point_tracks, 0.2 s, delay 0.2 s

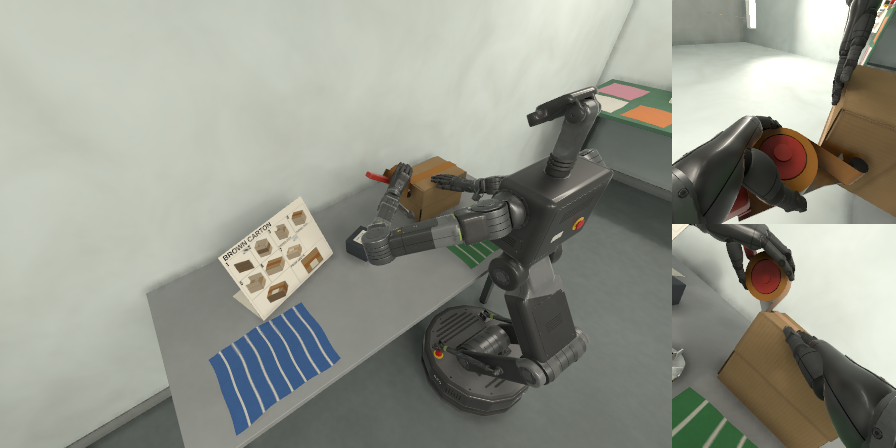R 507 -126 1478, -26 49 83, -69 -70 19, 29, tips 56 104 74, 26 144 97, 4 153 102, -18 145 97, -40 123 85. L 286 -195 1433, 7 -26 96, -53 81 26, 96, tips 14 10 123, 22 -110 121, 4 -109 125, -12 -107 122, -28 -106 101. Base. Camera 1876, -8 -74 -67
0: (461.4, 179.6, 1.379)
1: (450.1, 199.2, 1.473)
2: (441.9, 191.8, 1.483)
3: (0.056, 0.104, 0.074)
4: (0.026, 0.144, 0.097)
5: (0.004, 0.153, 0.102)
6: (-0.018, 0.145, 0.097)
7: (-0.040, 0.123, 0.085)
10: (403.2, 182.7, 1.317)
11: (392.0, 189.8, 1.448)
12: (407.2, 167.7, 1.418)
13: (0.014, 0.010, 0.123)
14: (0.022, -0.110, 0.121)
15: (0.004, -0.109, 0.125)
16: (-0.012, -0.107, 0.122)
17: (-0.028, -0.106, 0.101)
base: (0.000, 0.000, 0.000)

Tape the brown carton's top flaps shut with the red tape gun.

0: (460.8, 180.3, 1.383)
1: (450.0, 200.1, 1.476)
2: (442.1, 193.4, 1.486)
4: (0.027, 0.143, 0.098)
5: (0.006, 0.148, 0.107)
6: (-0.016, 0.140, 0.102)
7: (-0.040, 0.123, 0.084)
10: (409.9, 176.2, 1.315)
11: (395.4, 185.0, 1.441)
12: (412.0, 166.0, 1.427)
13: (0.016, -0.016, 0.125)
14: (0.020, -0.088, 0.126)
15: (0.005, -0.091, 0.126)
16: (-0.012, -0.095, 0.125)
